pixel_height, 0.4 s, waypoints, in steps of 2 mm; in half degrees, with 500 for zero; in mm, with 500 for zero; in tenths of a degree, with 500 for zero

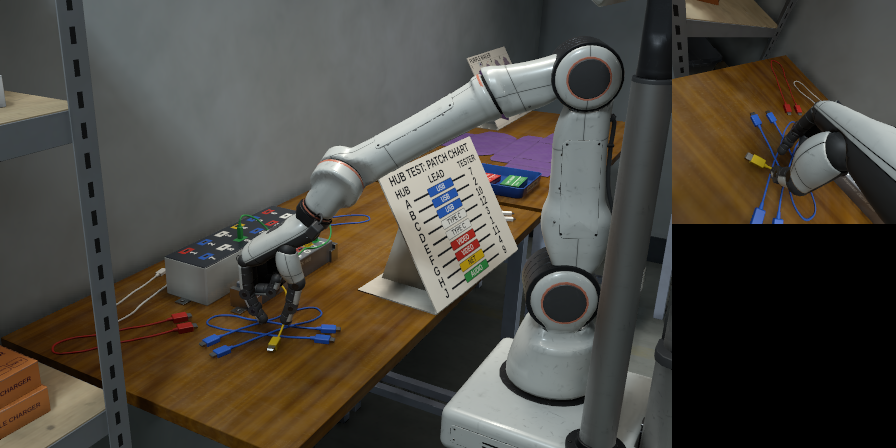R -108 630 1194, 6 100 -1, -96 6 28, 9, tips 21 45 176, 25 89 178, 7 62 105, -14 57 93, -31 56 84. Base. Camera 1560, 0 36 93, 100 -1 0

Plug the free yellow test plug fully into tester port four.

R267324457501521502499t500500500i500500500m500500500r500500500l500500500 B500500500
